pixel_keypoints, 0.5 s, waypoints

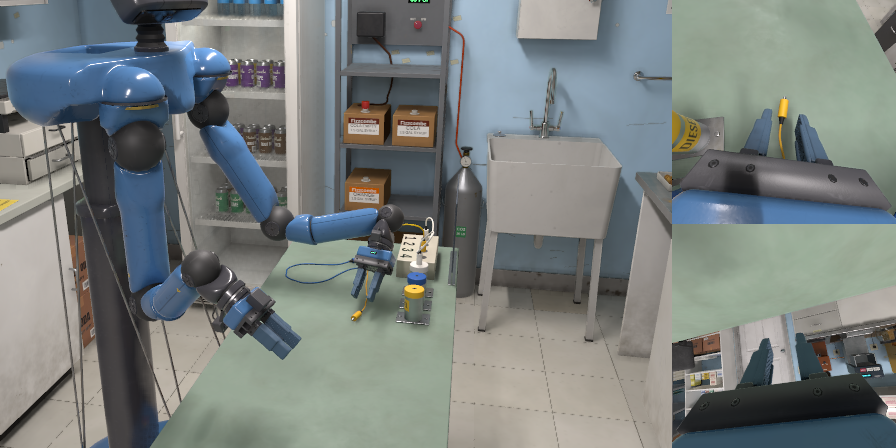R -91 230 1309, 76 64 -10, 38 -31 87, 34. L 70 180 1770, -34 87 -35, -88 -16 44, 34. Base. Camera 815, 1 -94 -34

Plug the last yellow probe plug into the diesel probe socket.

R404617500 L536566492512625492531632492 B500500500
